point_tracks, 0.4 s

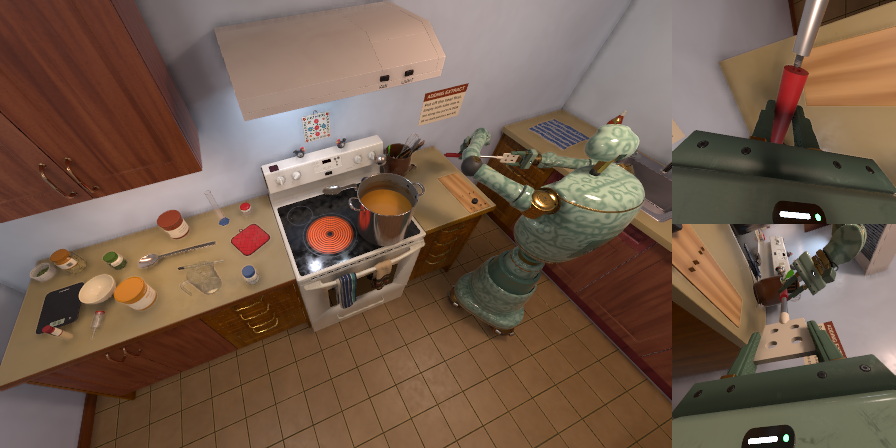R 1038 -391 1594, -99 -9 12, -4 -63 -77, 63. L 759 -417 1624, -5 22 98, -10 97 -22, 25. Base. Camera 1234, -3 -62 -79
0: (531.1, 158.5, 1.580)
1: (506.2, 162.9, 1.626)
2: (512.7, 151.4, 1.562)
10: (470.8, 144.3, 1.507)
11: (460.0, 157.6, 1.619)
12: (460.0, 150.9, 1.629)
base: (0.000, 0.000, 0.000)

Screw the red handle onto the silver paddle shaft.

0: (531.1, 158.5, 1.580)
1: (506.6, 162.2, 1.622)
2: (512.4, 152.1, 1.565)
10: (472.6, 144.4, 1.505)
11: (461.7, 155.8, 1.620)
12: (461.7, 152.8, 1.625)
